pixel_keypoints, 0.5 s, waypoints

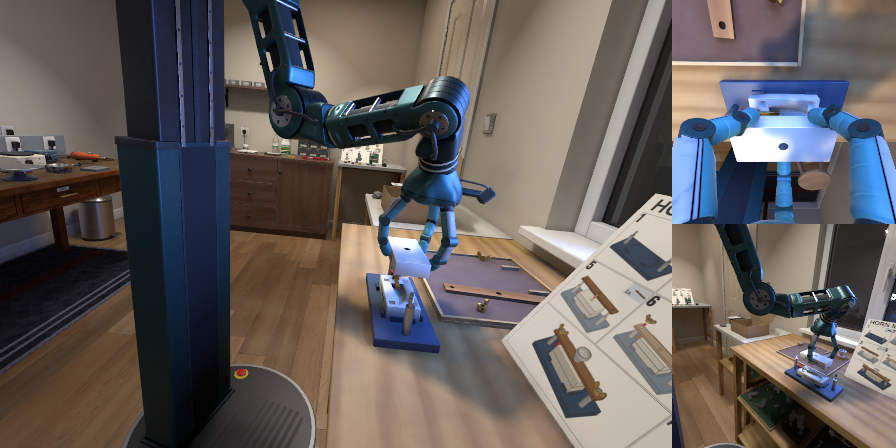R 139 50 557, -17 94 29, -52 16 -84, 69, tips 0 -40 152, 34 20 152, -42 24 153. Base. Camera 309, 9 -95 -29

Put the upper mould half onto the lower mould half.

R581475523578563507563582534t500504499i494496499m514492498 B500500500
